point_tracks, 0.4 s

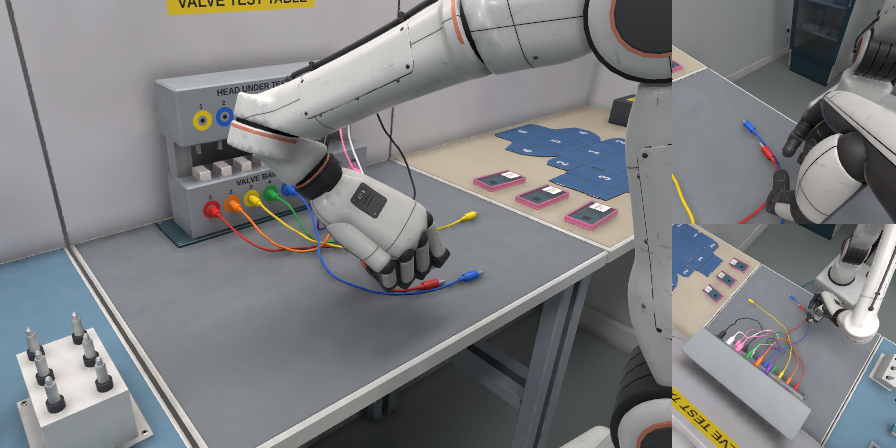R 94 58 792, 20 59 79, 85 29 -43, 9, tips 24 45 155, 25 89 157, 9 62 105, -14 57 94, -31 55 84. Base. Camera 1312, 1 -89 -45
0: (388.8, 213.4, 0.697)
1: (389.6, 258.8, 0.798)
2: (407.2, 265.2, 0.786)
3: (0.024, 0.045, 0.155)
4: (0.025, 0.089, 0.157)
5: (0.009, 0.062, 0.105)
6: (-0.014, 0.057, 0.094)
7: (-0.031, 0.055, 0.084)
base: (0.000, 0.000, 0.000)

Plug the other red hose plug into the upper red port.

0: (375.1, 223.4, 0.709)
1: (391.6, 269.2, 0.803)
2: (406.6, 276.6, 0.785)
4: (0.025, 0.088, 0.157)
7: (-0.030, 0.055, 0.084)
